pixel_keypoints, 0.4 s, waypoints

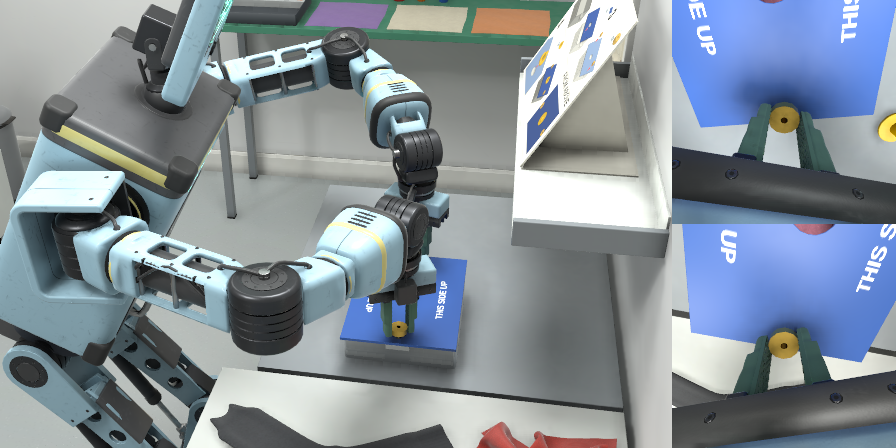R 105 171 1490, 3 84 53, 97 -15 19, 28. L 150 46 1682, 2 85 53, -87 -24 43, 28. Base. Camera 1041, -2 -84 -53

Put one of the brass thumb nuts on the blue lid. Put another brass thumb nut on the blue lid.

R561565501549655501573649500 L579454501568532500587540501 B500500500
